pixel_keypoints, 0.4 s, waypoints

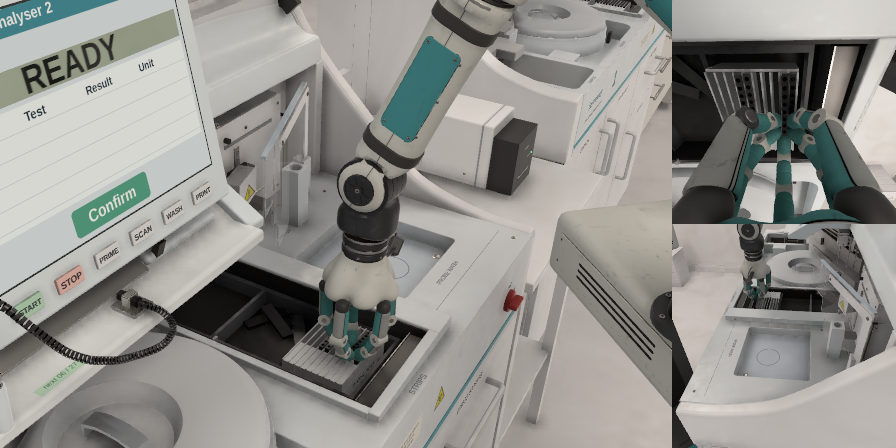R 24 169 1133, -8 89 45, 10 46 -88, 12, tips 0 -17 146, 17 -4 146, 8 9 147, -8 11 146, -10 -4 147. Camera 792, 4 -85 -52

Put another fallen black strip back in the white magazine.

R525569500515668504518694496t500496500i503498499m504505500r497505500l494498500
